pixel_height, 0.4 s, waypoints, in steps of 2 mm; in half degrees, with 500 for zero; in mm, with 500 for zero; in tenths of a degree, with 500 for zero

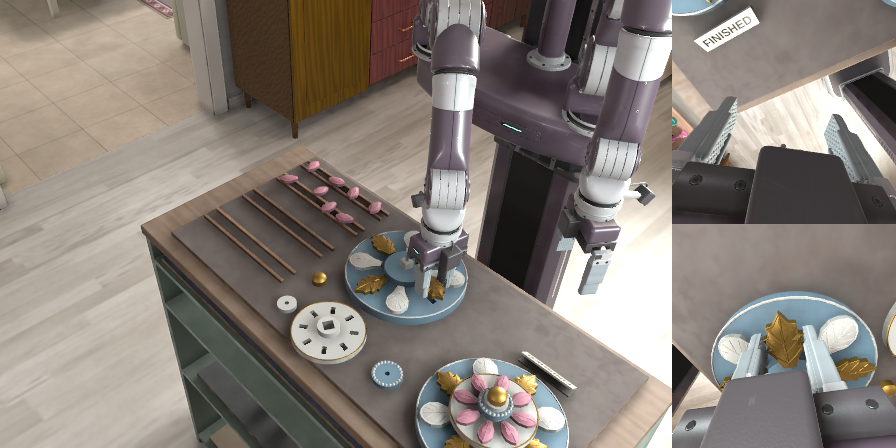R 177 892 852, 0 100 2, -87 1 -50, 40. L 404 794 802, 0 100 0, -12 0 99, 94. Base. Camera 1834, 0 66 75, 100 0 0

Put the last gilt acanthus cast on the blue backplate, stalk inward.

R432283470500500500495 L575264520 B500500500
